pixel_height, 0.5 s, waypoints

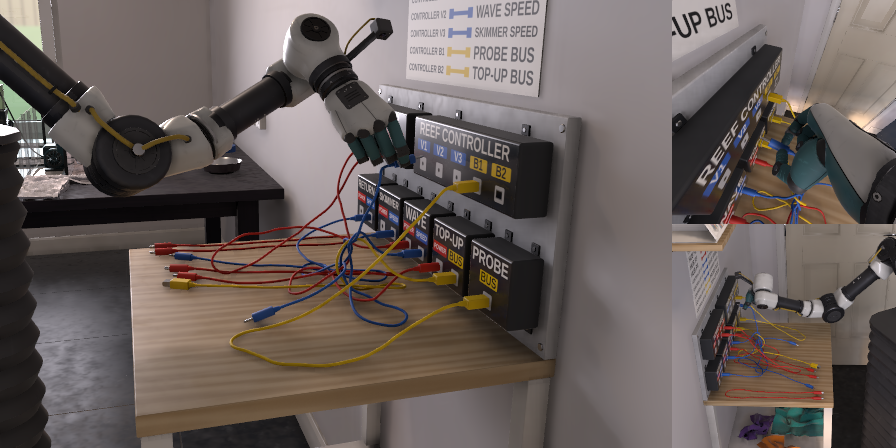R 93 169 942, 47 88 12, 25 0 -97, 1, tips 18 34 107, 18 56 109, 7 45 62, -10 43 56, -22 42 51. Base. Camera 373, 0 26 97, 100 -1 0

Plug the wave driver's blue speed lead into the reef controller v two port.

R409179185500501500499t500508496i503490493m500500500r500499500l500500500
